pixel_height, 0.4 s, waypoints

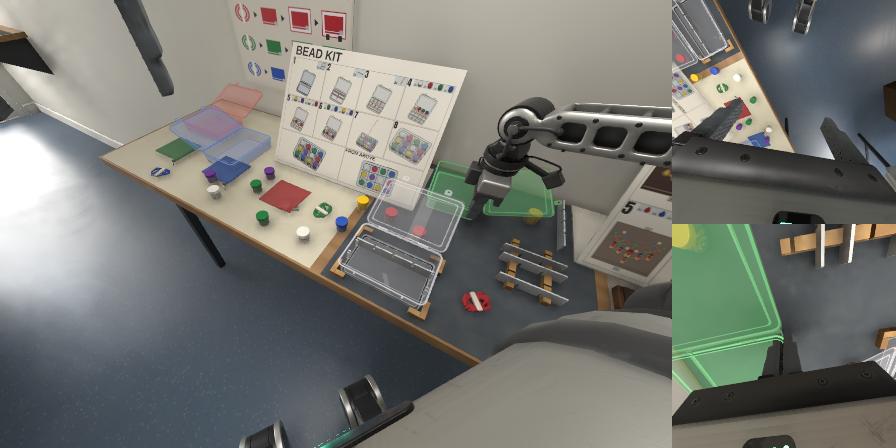R 305 401 389, 0 100 0, -44 0 -90, 2. L -210 81 219, 0 100 0, -92 0 -39, 110. Base. Head -23 49. Camera 434, 0 75 66, 100 0 0

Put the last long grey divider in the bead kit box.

R470212029500499500498 L080088353 B500500500
